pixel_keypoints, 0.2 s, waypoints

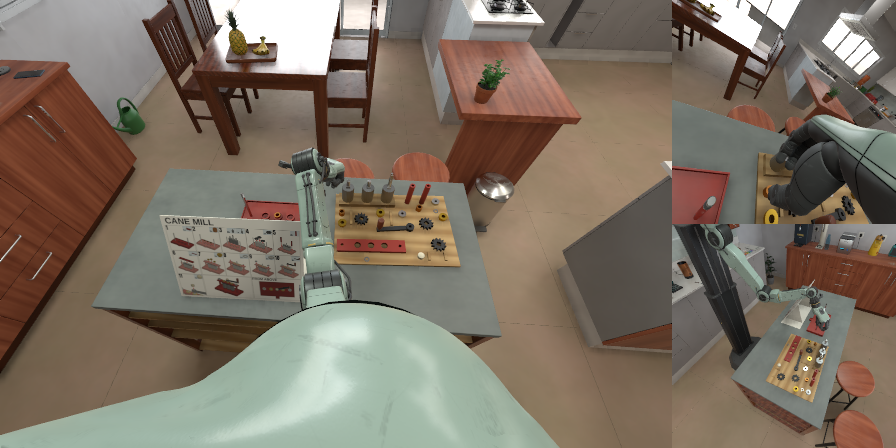R -32 -128 987, 0 56 83, 49 -72 49, 34, tips 20 29 149, 31 82 150, 8 83 150, -14 48 80. Base. Head 11 56. Camera 921, 0 -56 -83

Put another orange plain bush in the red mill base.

R499418535493461532506447530t500500500i500500501m500500500r500500500 B500500500 E498499
